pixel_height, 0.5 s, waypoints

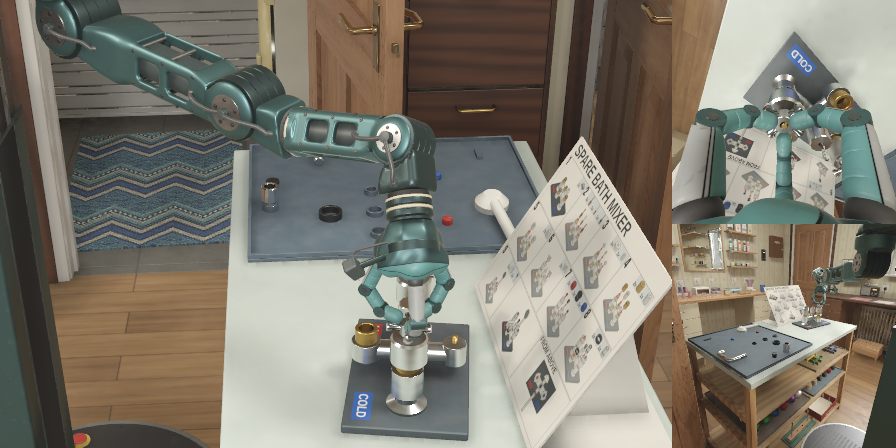R 89 813 1196, 1 100 -1, -10 1 99, 18, tips 0 -17 136, 15 9 135, -16 9 135. Base. Camera 956, 0 48 88, 100 1 0

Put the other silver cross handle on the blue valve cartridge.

R408335127501500501485t500505497i495493497m505495498 B500500500
